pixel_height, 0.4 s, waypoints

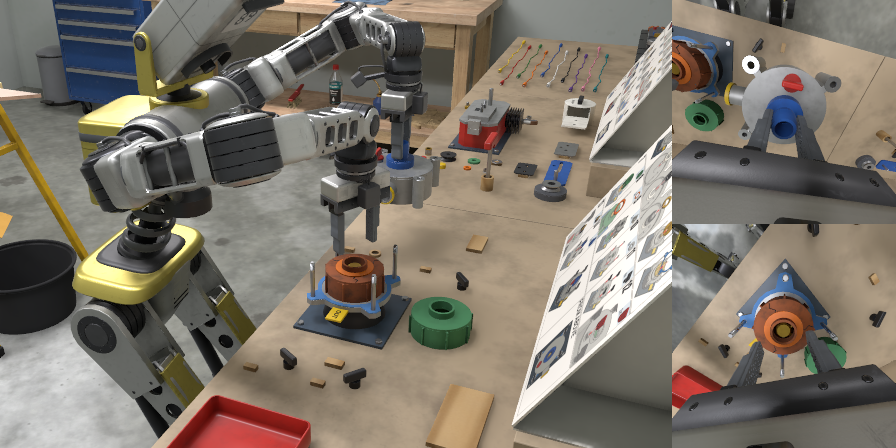R 31 577 1093, 0 100 0, 80 0 61, 60. L 123 496 1314, 0 100 0, 39 0 92, 31. Base. Camera 728, 0 45 89, 100 0 0

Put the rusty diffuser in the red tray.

R354258113500500500500 L400147234500500500490 B500500500
